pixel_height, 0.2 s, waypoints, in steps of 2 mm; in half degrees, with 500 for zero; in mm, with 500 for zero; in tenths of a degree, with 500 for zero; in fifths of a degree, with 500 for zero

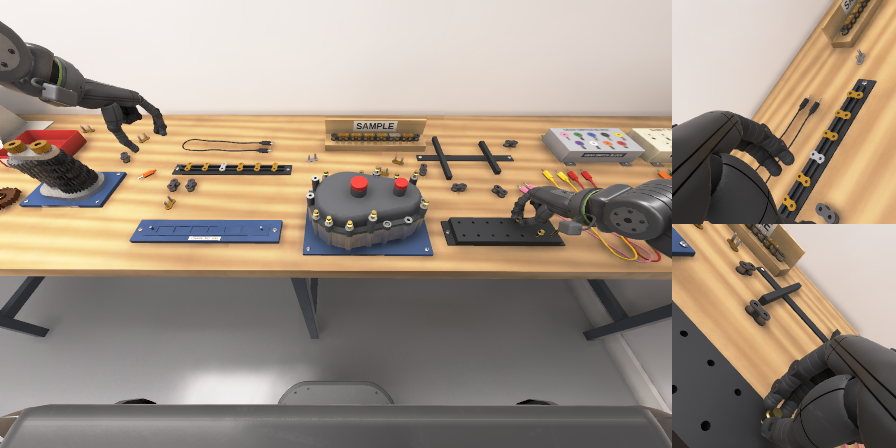R 409 431 342, -2 99 12, -16 -12 98, 4, tips 13 31 104, 20 47 105, 5 48 105, -8 34 56, -18 33 50. L -360 278 417, 1 100 0, -39 0 -92, 46, tips 13 -10 104, 20 -69 105, 5 -68 105, -8 -34 55, -18 -33 50. Base. Head 0 53. Camera 1349, 0 80 60, 100 0 0

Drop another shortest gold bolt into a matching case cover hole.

R521217460500500500496t501509498i500499500m500496499r500500498l500500498 L145137536500500500501t500500500i500500500m500500500r500500500l500500500
